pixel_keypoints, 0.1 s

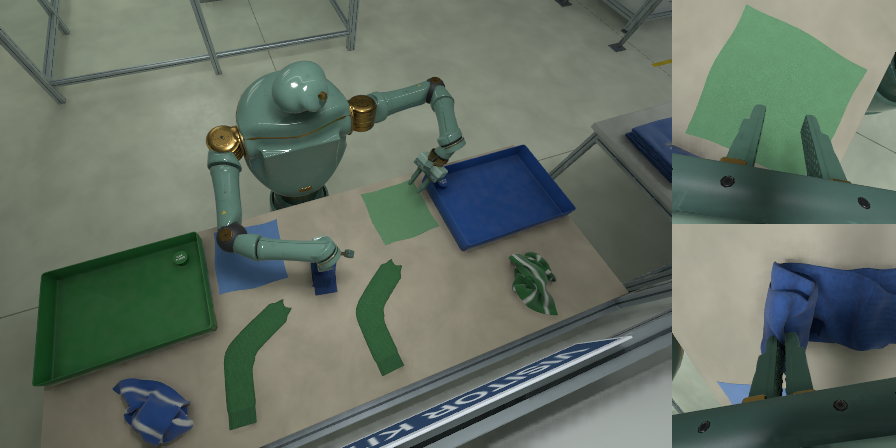R -55 110 1083, -11 13 98, 21 97 -11, 5. L 299 -143 1143, -39 63 67, -57 -74 36, 36. Base. Camera 1094, 4 -46 -89

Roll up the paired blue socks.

R488551496484547496485552498 B500500500
